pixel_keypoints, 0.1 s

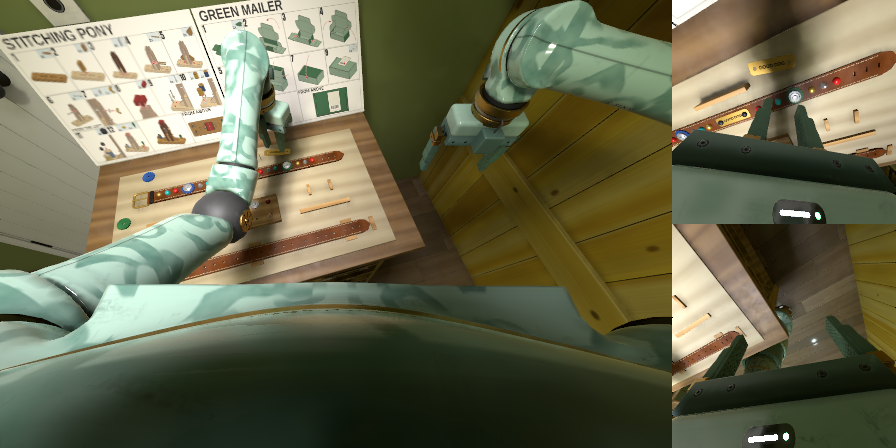R 242 -124 459, 0 41 91, 100 1 0, 110. L -163 -211 594, -1 41 91, 95 30 -13, 32. Base. Camera 1399, 0 -40 -92

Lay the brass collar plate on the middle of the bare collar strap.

R653333501 L425319528444385519432373526 B500500500
